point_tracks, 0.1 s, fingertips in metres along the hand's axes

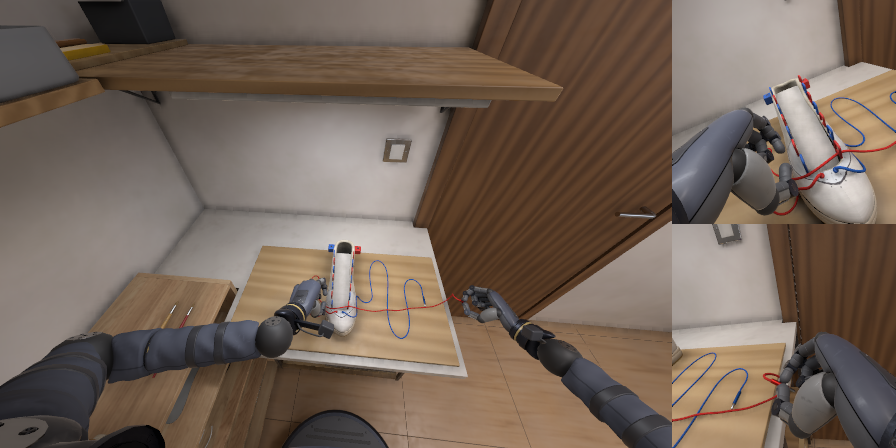R 373 230 667, -68 18 71, 30 -82 49, 0, tips 18 37 107, 19 53 108, 7 44 67, -10 42 59, -22 40 54. L -31 218 646, 37 45 81, -6 88 -47, 5, tips 17 -33 106, 18 -62 108, 7 -43 74, -10 -40 66, -21 -39 60. Base. Camera 1560, 0 -71 -70
0: (510.3, 303.7, 0.581)
1: (460.4, 303.8, 0.662)
2: (460.5, 297.1, 0.672)
3 thumb: (0.018, 0.037, 0.107)
4 index: (0.019, 0.053, 0.108)
5 middle: (0.007, 0.044, 0.067)
6 ring: (-0.010, 0.042, 0.059)
7 little: (-0.022, 0.040, 0.054)
10: (304.5, 289.6, 0.549)
11: (324.0, 303.0, 0.640)
12: (324.7, 294.0, 0.652)
13 thumb: (0.017, -0.033, 0.106)
14 index: (0.018, -0.062, 0.108)
15 middle: (0.007, -0.043, 0.074)
16 ring: (-0.010, -0.040, 0.066)
17 little: (-0.021, -0.039, 0.060)
base: (0.000, 0.000, 0.000)

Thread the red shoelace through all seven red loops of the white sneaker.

0: (505.9, 309.1, 0.569)
1: (457.7, 305.8, 0.663)
2: (458.5, 298.9, 0.670)
3 thumb: (0.017, 0.040, 0.105)
4 index: (0.020, 0.049, 0.106)
7 little: (-0.021, 0.040, 0.054)
10: (304.5, 289.6, 0.549)
11: (324.0, 303.0, 0.640)
12: (324.7, 293.9, 0.652)
15 middle: (0.007, -0.044, 0.074)
16 ring: (-0.010, -0.040, 0.065)
